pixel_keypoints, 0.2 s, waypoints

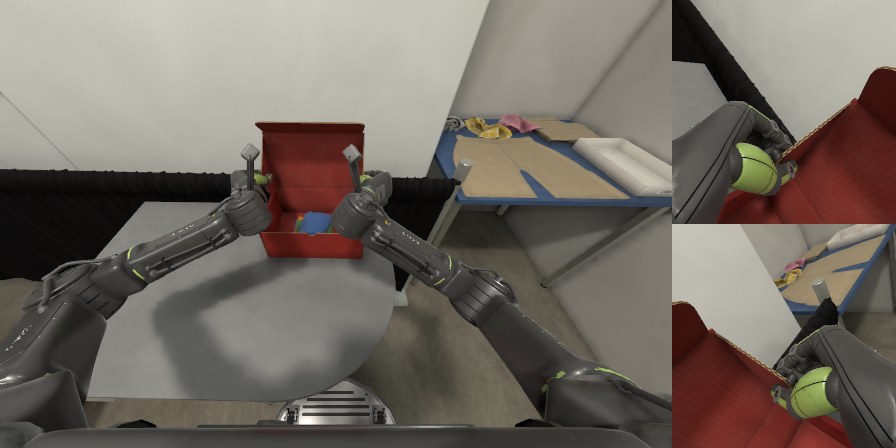R 69 -122 584, -30 -36 88, 94 -24 22, 0, tips 15 40 123, 20 56 124, 4 54 123, -12 62 121, -26 62 109. L -185 -126 594, 33 -34 88, 93 27 -25, 2, tips 15 -40 123, 21 -58 126, 4 -55 124, -12 -61 121, -28 -54 109. Base. Head 0 48. Camera 1361, 0 -67 -74

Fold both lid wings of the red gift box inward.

R547443500522430502527428499t500506498i500494498m500500500r500499500l499500500 L397440504433429504429427501t499493498i500511496m500501499r500499500l500500500 B500500500
